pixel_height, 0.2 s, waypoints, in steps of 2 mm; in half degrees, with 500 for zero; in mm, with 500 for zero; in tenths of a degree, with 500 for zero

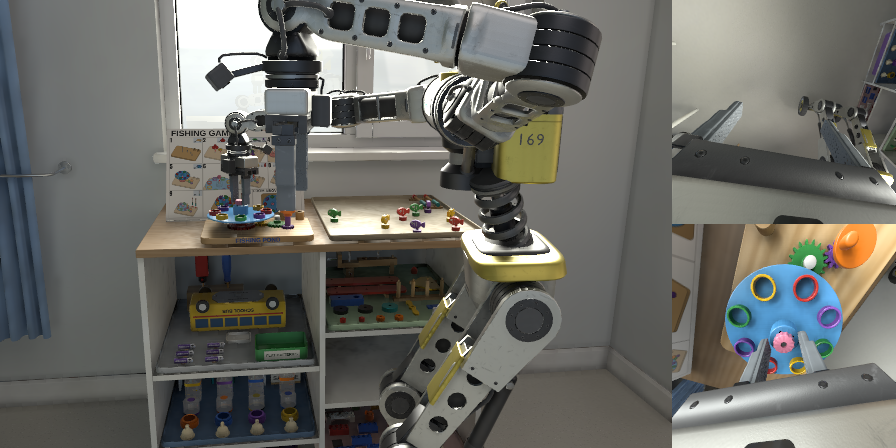R -261 337 1609, 0 100 0, 71 0 -71, 39. L -51 137 711, 0 100 0, 6 0 100, 110. Base. Camera 1197, 0 24 97, 100 -1 0

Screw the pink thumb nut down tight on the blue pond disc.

R239198430500446500501 B500500500
